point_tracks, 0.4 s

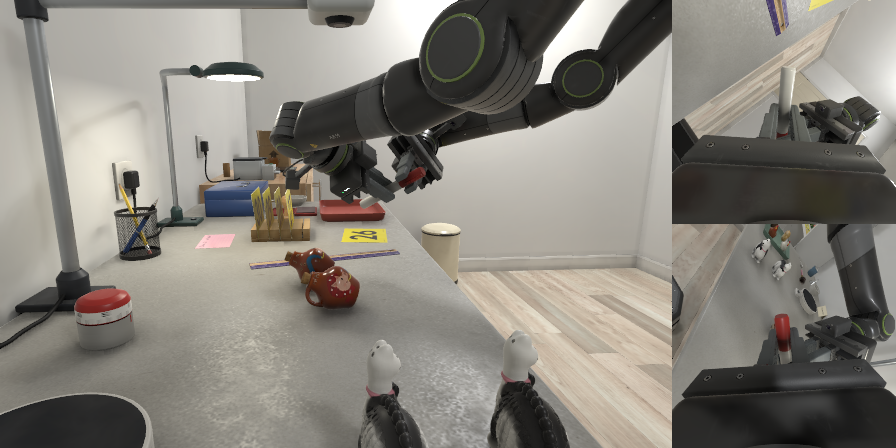R 121 -74 725, -32 55 -77, -63 -73 -27, 16. L 88 -60 750, 70 37 61, -3 -84 55, 16. Camera 259, -1 -98 -22
0: (417.5, 150.3, 0.818)
1: (411.9, 187.8, 0.730)
2: (399.6, 171.7, 0.720)
10: (337.6, 157.4, 0.677)
11: (383.8, 181.2, 0.760)
12: (385.7, 197.2, 0.740)

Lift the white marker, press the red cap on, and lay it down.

0: (418.9, 149.4, 0.816)
1: (410.5, 183.3, 0.726)
2: (403.7, 174.3, 0.721)
10: (337.8, 157.6, 0.677)
11: (384.7, 184.4, 0.755)
12: (385.8, 193.5, 0.744)
